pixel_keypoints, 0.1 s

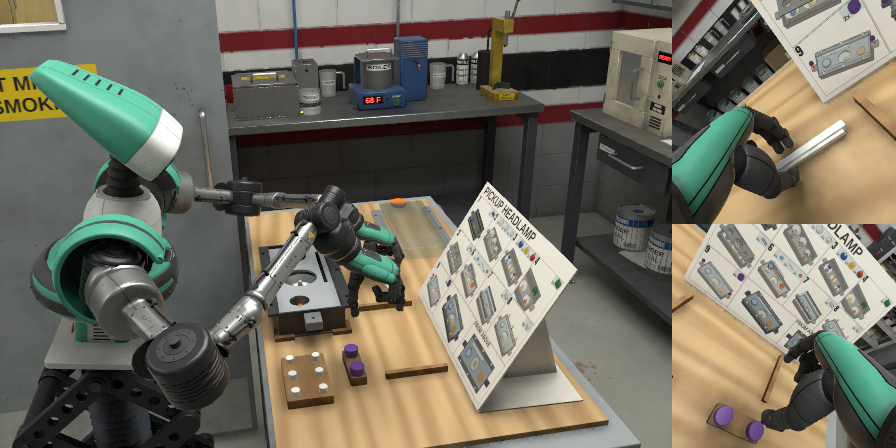R 77 154 1215, 4 91 41, 99 -11 13, 46, tips 15 5 125, 15 89 126, 6 44 75, -10 40 66, -21 39 60. L 114 114 1572, 12 90 41, -98 18 -11, 26, tips 15 -27 124, 24 -67 125, 6 -68 125, -10 -41 66, -21 -39 60. Base. Camera 773, -3 -92 -40

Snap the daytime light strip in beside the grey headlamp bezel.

R539536500521626500559618500t500500500i500500500m500500500r500500500l500500499 L541504501535574500557568501t500500500i500501500m500500500l500500500 B500500500
